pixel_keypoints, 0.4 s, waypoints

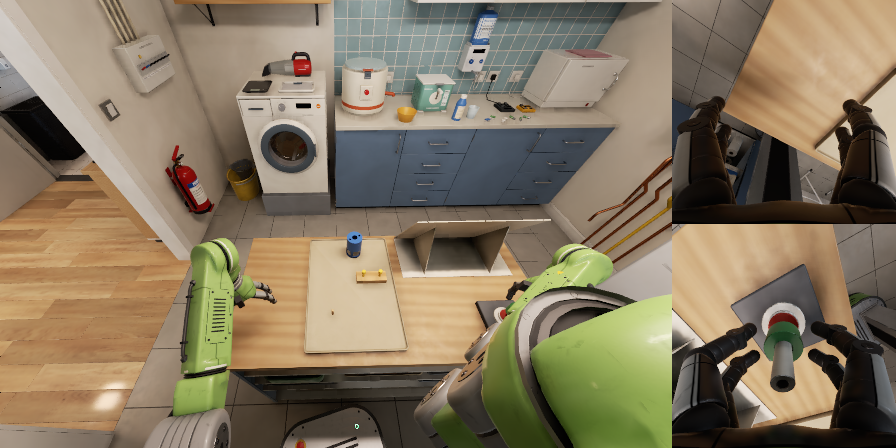R 550 261 721, -1 68 74, -40 67 -62, 59, tips 18 -38 146, 18 38 146, -18 38 146, -18 -38 146. L -257 245 688, 0 68 73, 83 -40 38, 126, tips 18 74 147, 18 -74 147, -18 -74 147, -18 74 147. Base. Camera 1650, 0 -68 -73

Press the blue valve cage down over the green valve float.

R707596488680606494682645485t500498500i500502500m500502500r500498500 L398595500 B500500500
